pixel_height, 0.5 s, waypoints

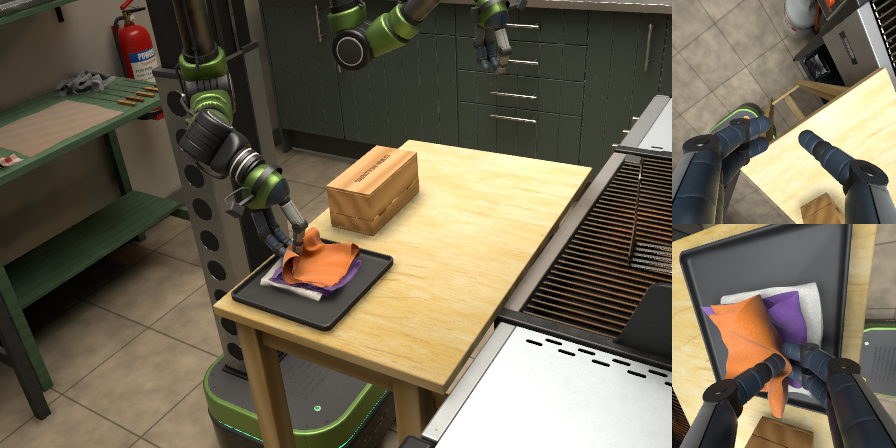R -146 642 1023, 30 93 -20, -79 35 50, 0, tips 0 -7 145, 12 6 147, -12 7 147. L 286 519 1483, 7 100 -5, 29 -7 -96, 28, tips 0 23 146, 12 -22 147, -12 -22 147. Base. Camera 687, -6 51 86, 99 11 0

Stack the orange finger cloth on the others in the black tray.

R290246045501499502526t500483500i500517499m500517499 L495065167500500499501t500500500i500499500m500500499 B500500500
